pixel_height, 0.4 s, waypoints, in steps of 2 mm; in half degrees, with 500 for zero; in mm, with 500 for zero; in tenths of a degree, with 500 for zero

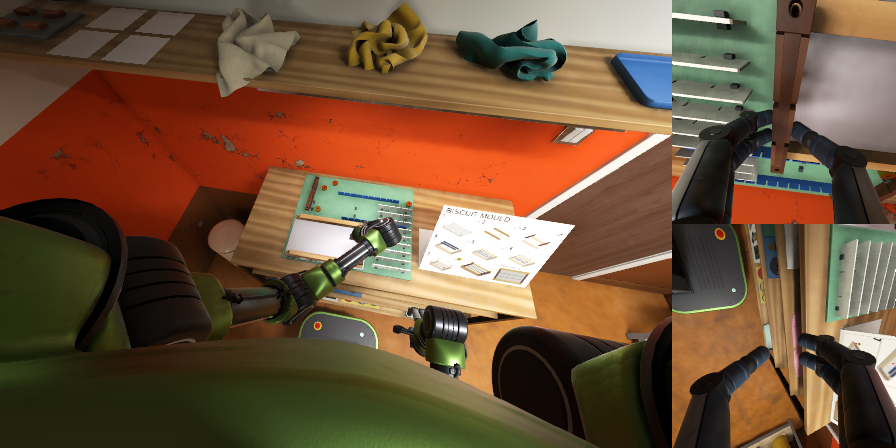R 245 784 51, 7 93 37, 16 -38 91, 31, tips 0 -25 145, 12 24 147, -12 24 147. L 113 856 368, 10 96 25, -98 6 18, 14, tips 0 14 144, 12 -17 146, -12 -18 146. Base. Camera 1743, 0 89 46, 100 0 0

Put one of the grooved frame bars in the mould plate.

R412322480501500501501t500500500i500500500m500500500 L362240440500500500486t500484493i500515494m500516494 B499499500
